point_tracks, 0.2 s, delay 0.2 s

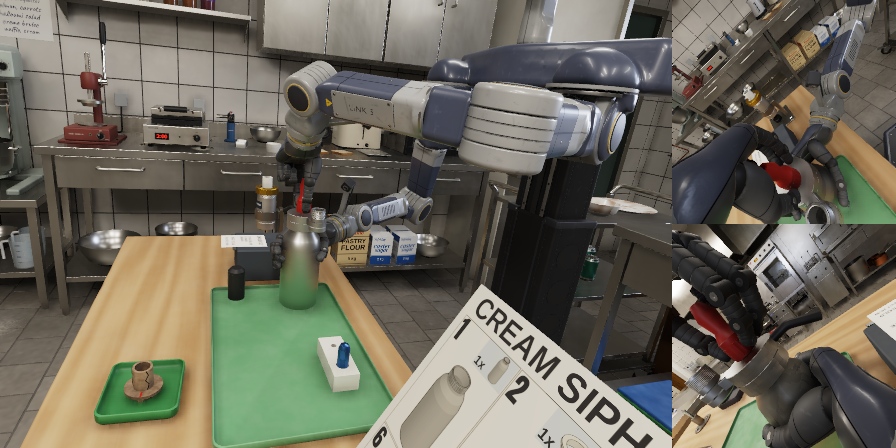R -67 59 814, -1 47 -88, -99 -10 -5, 62, tips 15 11 124, 21 92 126, 5 83 124, -13 89 121, -27 94 107. L -60 -42 807, -8 95 30, 20 31 -93, 31, tips 14 -23 124, 24 -69 125, 6 -69 125, -10 -41 58, -22 -41 52. Base. Camera 1266, 9 -95 -30
0: (304.4, 224.4, 0.920)
1: (321.1, 255.8, 0.816)
2: (278.9, 251.8, 0.812)
3: (0.015, 0.011, 0.124)
4: (0.021, 0.092, 0.126)
5: (0.005, 0.083, 0.124)
6: (-0.013, 0.089, 0.121)
7: (-0.027, 0.094, 0.107)
10: (307.5, 137.9, 0.772)
11: (305.3, 204.8, 0.783)
12: (301.9, 197.9, 0.831)
13: (0.014, -0.023, 0.124)
14: (0.024, -0.069, 0.125)
15: (0.006, -0.069, 0.125)
16: (-0.010, -0.041, 0.058)
17: (-0.022, -0.041, 0.052)
base: (0.000, 0.000, 0.000)

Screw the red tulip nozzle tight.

0: (304.0, 225.7, 0.921)
1: (317.0, 256.3, 0.816)
2: (282.8, 253.7, 0.813)
3: (0.013, 0.036, 0.121)
4: (0.020, 0.084, 0.127)
5: (0.005, 0.081, 0.124)
6: (-0.013, 0.088, 0.121)
7: (-0.027, 0.085, 0.110)
10: (307.3, 138.4, 0.771)
11: (313.1, 204.8, 0.792)
12: (293.9, 198.6, 0.823)
13: (0.015, -0.024, 0.124)
14: (0.024, -0.070, 0.125)
15: (0.007, -0.071, 0.125)
16: (-0.010, -0.040, 0.065)
17: (-0.021, -0.038, 0.057)
